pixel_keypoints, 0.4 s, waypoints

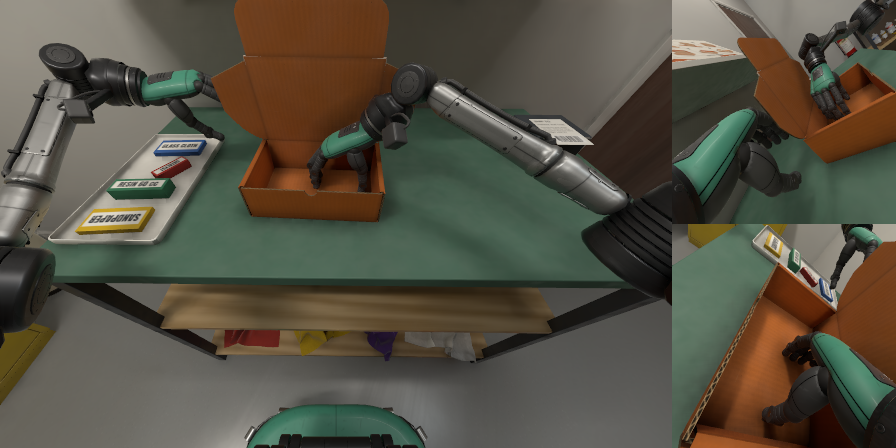R 5 -82 476, -1 63 77, -98 -17 12, 81, tips 15 -2 124, 21 94 125, 4 95 125, -12 95 122, -27 95 107. L -221 -203 460, 54 37 75, -81 49 34, 50, tips 15 -14 124, 21 -79 125, 4 -80 125, -13 -80 121, -28 -82 109. Base. Head 0 33. Camera 1148, 0 -64 -77

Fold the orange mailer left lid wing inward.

R503372532522452526483444523t498506501i499499500m500499501r500500500l500501500 L329278445385377452410344432t500500500i500499500m500500500r500500500l501500499 B500500500
